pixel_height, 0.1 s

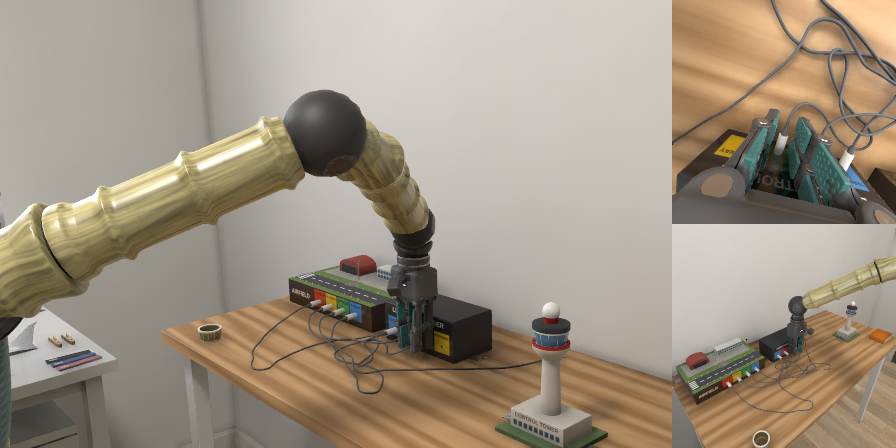R 127 554 1450, -1 100 1, -61 -1 79, 24. Camera 594, -1 21 98, 100 5 0

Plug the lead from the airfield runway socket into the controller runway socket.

R413332054500500500500
